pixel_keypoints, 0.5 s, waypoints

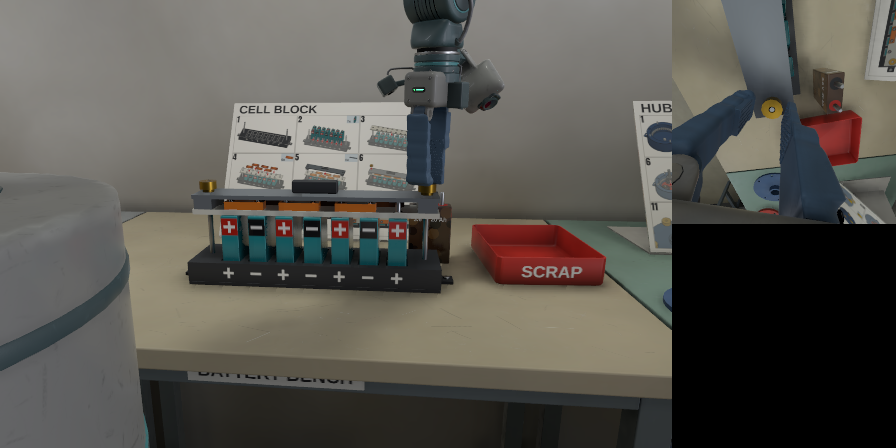R 143 -72 755, 0 97 25, 53 -21 82, 37. Base. Camera 1079, -1 -97 -25

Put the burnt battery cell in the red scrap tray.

R615302575582418591641415554 B500500500
